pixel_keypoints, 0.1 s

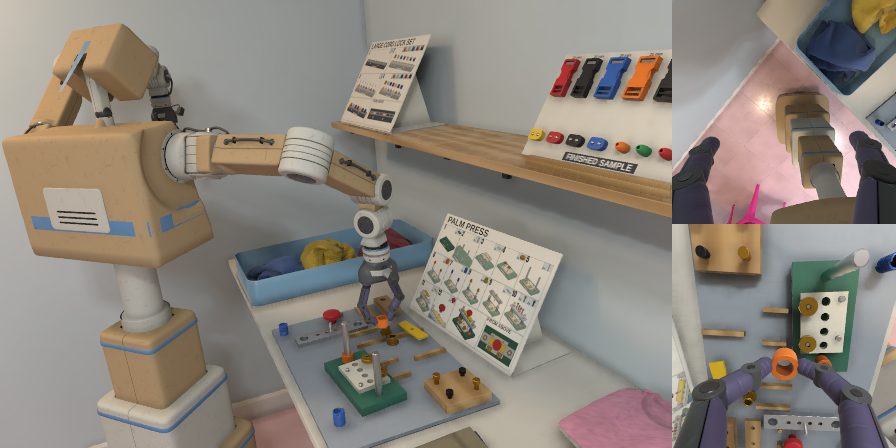R 106 214 1213, 11 94 31, -93 20 -30, 21, tips 0 -19 146, 0 19 146. L -522 -221 1667, 10 95 30, 90 4 -43, 126, tips 0 75 146, 0 -74 147. Base. Camera 1497, -10 -95 -30

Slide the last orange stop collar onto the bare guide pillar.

R538571456547643456536646459t500510497i500485495 L328338500353394500318395500 B500500500
